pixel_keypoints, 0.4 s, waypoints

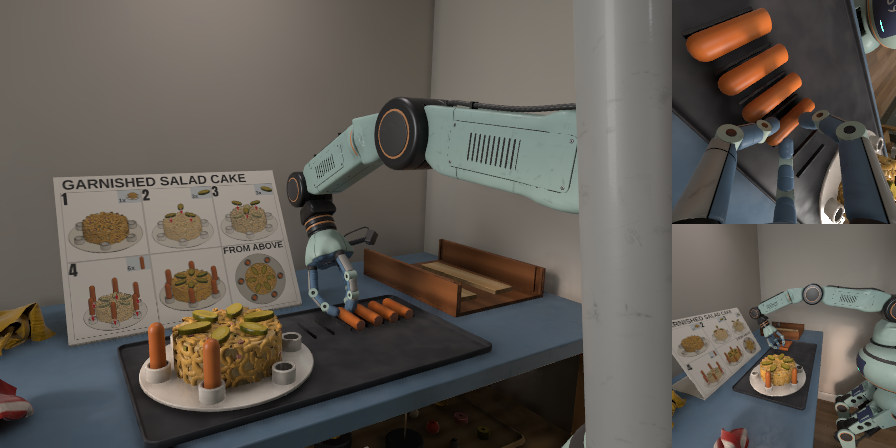R 16 155 916, 28 90 -34, -54 -14 -83, 24, tips 0 -14 147, 24 14 146, -14 11 146. Base. Camera 352, 1 -98 -19

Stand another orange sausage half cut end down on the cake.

R470502465495591466486592478t500505498i500500500m504493498 B500500500
